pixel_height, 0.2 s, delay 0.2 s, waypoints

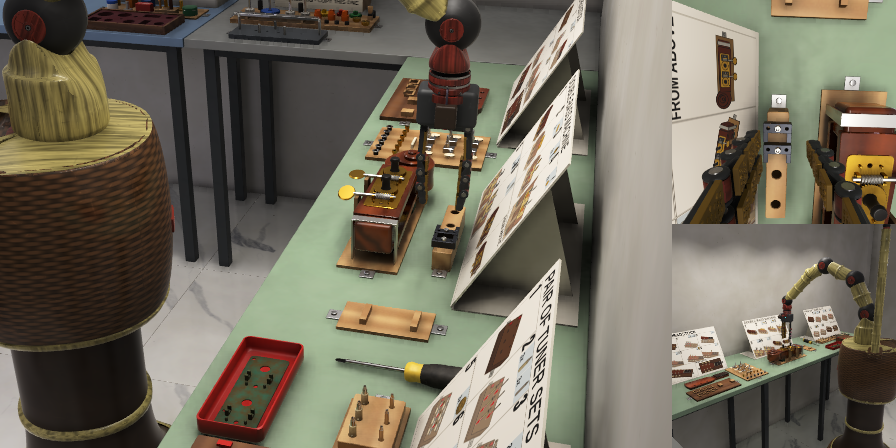R 169 645 1326, -1 100 1, -98 -1 18, 46. Camera 779, 0 47 88, 100 0 0

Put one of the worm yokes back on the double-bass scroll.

R444213097500508499500
